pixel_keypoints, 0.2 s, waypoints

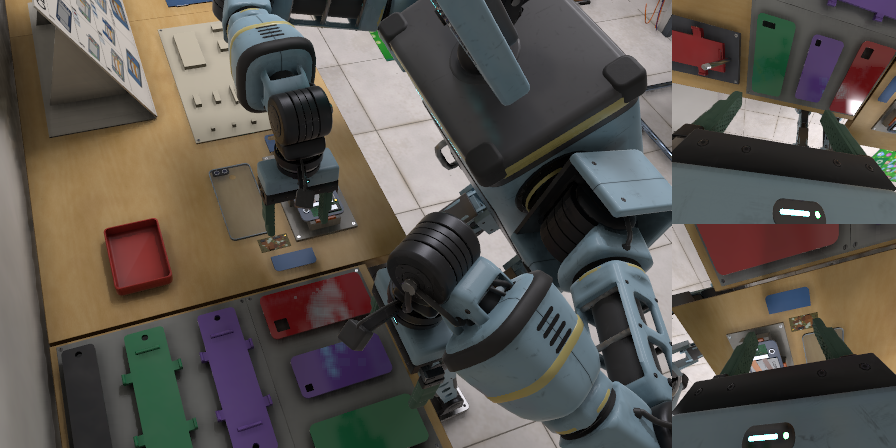R -62 -5 1021, -6 67 74, -93 22 -28, 77. L 76 161 794, -9 61 79, -36 -76 55, 110. Base. Camera 867, 9 -61 -79

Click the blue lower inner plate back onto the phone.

R463451489487514496429536495 L579619500540628500583765500 B499500500
